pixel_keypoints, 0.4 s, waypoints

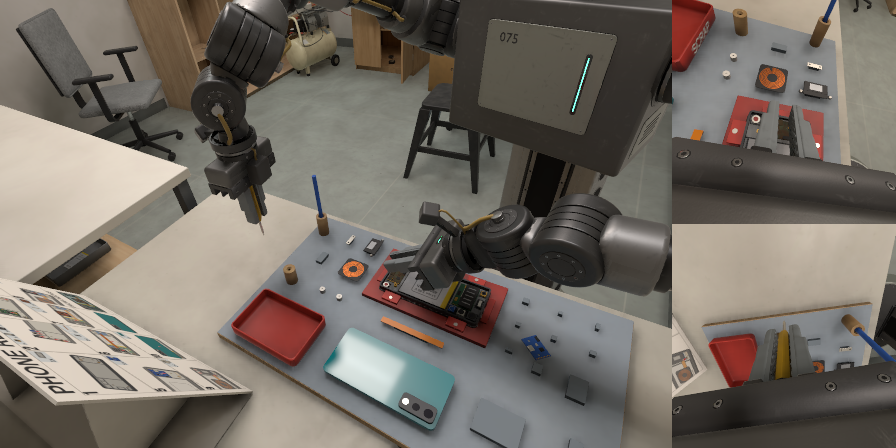R -138 -20 679, 11 75 65, 46 -62 64, 14. L 101 64 665, -62 20 76, 54 -59 60, 13. Camera 552, -10 -75 -65

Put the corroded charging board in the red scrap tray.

R401392500416486506423476494 L616552519
